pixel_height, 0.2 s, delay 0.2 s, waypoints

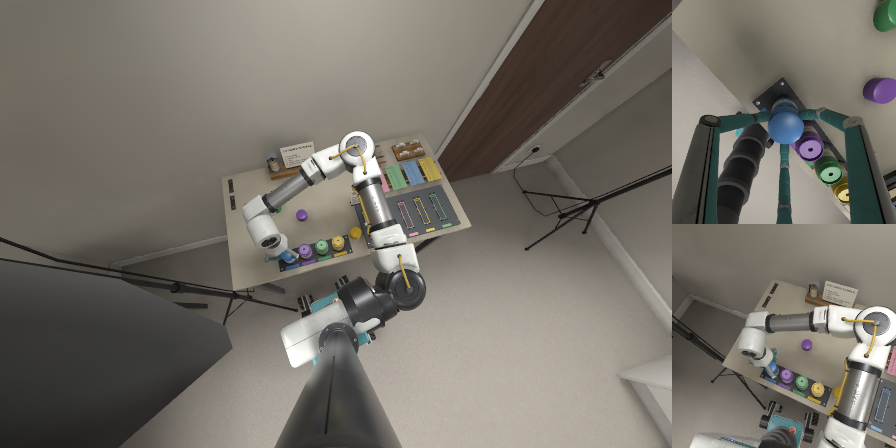R -210 916 220, 1 100 2, 79 -2 61, 46, tips 0 -27 198, 26 16 199, -27 17 199. Camera 1017, 0 93 36, 100 0 0

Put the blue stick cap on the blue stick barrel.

R285253100500500500484t500532489i451473476m549474477
